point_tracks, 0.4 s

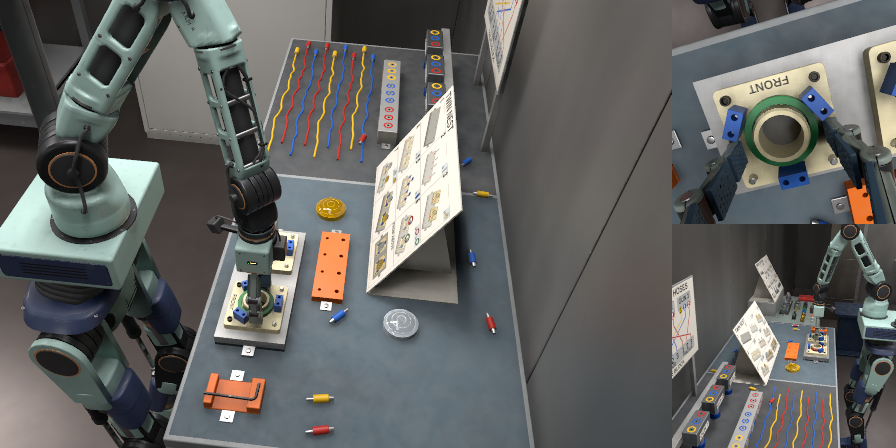R -147 142 1184, -5 71 70, 10 -69 71, 80. Base. Camera 1001, 4 -71 -70
0: (257.2, 254.4, 1.100)
1: (254.4, 316.8, 1.148)
2: (264.2, 276.7, 1.219)
base: (0.000, 0.000, 0.000)

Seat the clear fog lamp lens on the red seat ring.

0: (276.6, 238.5, 1.068)
1: (270.7, 304.7, 1.114)
2: (284.4, 262.2, 1.189)
